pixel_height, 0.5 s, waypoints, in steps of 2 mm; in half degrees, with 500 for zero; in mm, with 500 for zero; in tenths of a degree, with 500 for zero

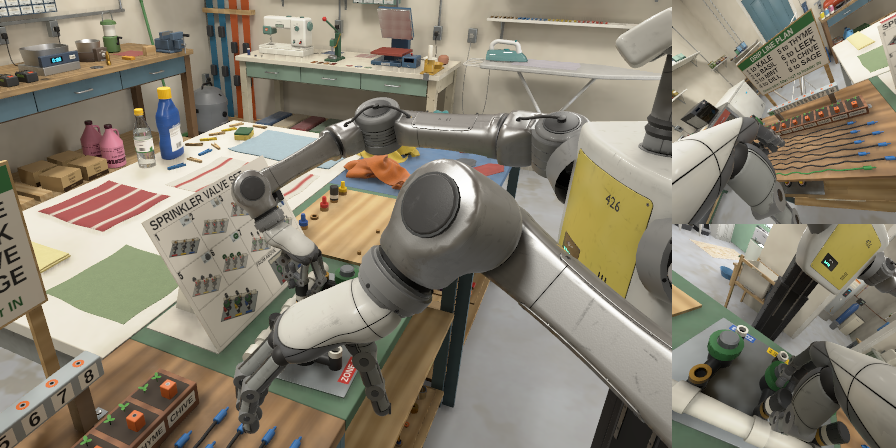R -68 639 955, 0 100 -2, 88 0 -48, 33, tips 15 26 134, 26 75 135, 7 76 135, -11 43 68. L -14 388 382, 0 100 0, 100 0 4, 104, tips 9 10 133, 25 -112 135, 7 -113 135, -11 -113 131. Base. Camera 1567, 0 46 89, 100 -1 0

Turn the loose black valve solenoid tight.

R301284464502376501499t500499500i500499500m500499500r500500503 L318399589500500500500 B500500500
